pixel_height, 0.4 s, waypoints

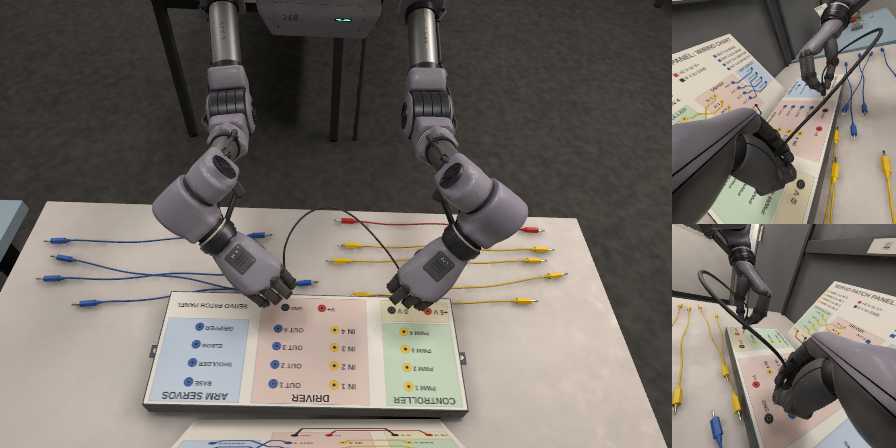R -63 715 412, 36 93 9, 69 -19 -70, 4, tips 15 37 124, 21 58 125, 5 54 125, -11 51 121, -29 52 110. L 143 711 408, -19 97 17, 71 2 70, 5, tips 16 -35 124, 21 -56 126, 5 -55 125, -11 -49 122, -29 -51 110. Base. Camera 839, 3 79 61, 100 -4 0

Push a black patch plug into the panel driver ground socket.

R283292093500500500496t504522491i499485494m500493497r500500500 L396295096499500500495t502484495i499511496m500507497r500500500l499499500 B500500500
